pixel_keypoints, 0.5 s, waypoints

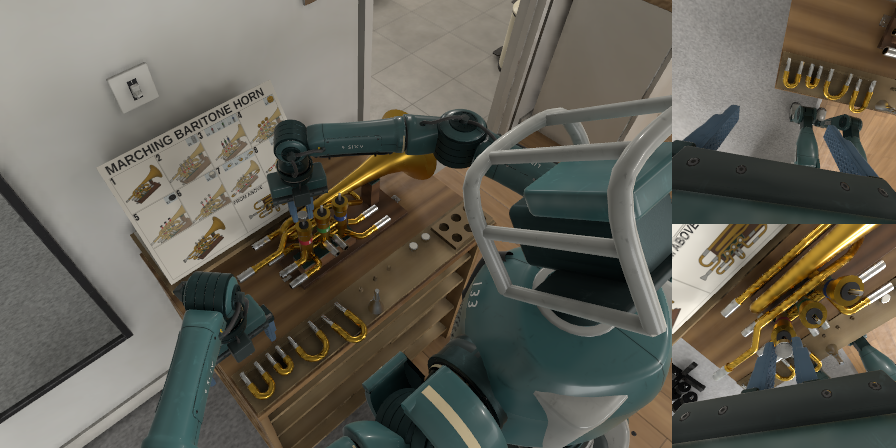R -72 -22 1057, 4 61 79, 96 -24 13, 22. L -160 220 831, 3 60 80, 77 -53 36, 110. Base. Camera 1037, -3 -60 -80

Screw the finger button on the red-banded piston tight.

R459426500460476511471490490 B500500500
